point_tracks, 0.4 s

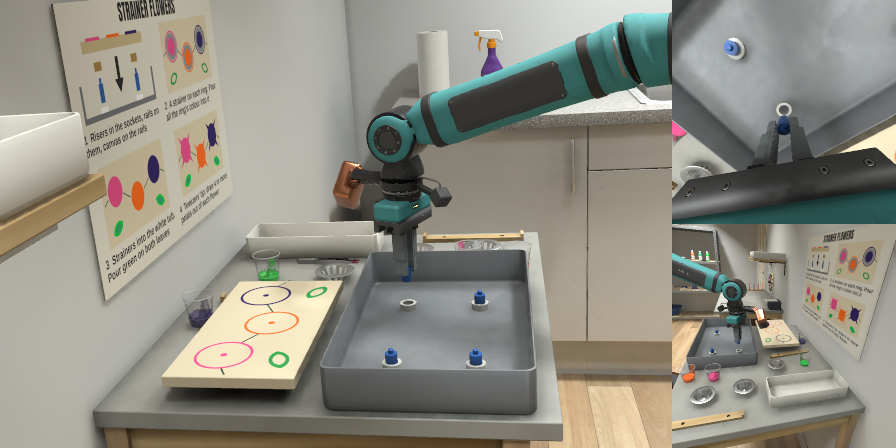R 117 70 1362, 8 95 29, -57 28 -77, 17. Camera 550, -8 -95 -29
0: (401.3, 195.9, 1.327)
1: (410.4, 261.5, 1.376)
2: (399.5, 268.5, 1.348)

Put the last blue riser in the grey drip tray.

0: (401.6, 200.8, 1.330)
1: (408.1, 267.6, 1.373)
2: (402.2, 271.5, 1.357)
